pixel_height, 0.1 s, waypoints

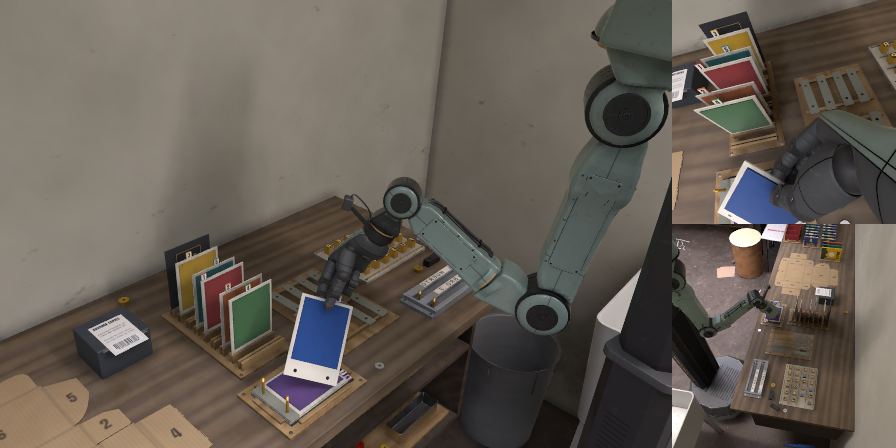R 8 731 1005, -36 69 -63, -33 54 77, 0, tips 19 47 148, 30 66 150, 8 66 149, -13 52 67. Base. Camera 899, 2 48 88, 100 -3 0

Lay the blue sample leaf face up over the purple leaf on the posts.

R331308150479516498500t502518494i498492497m500493497r500500500 B500500500
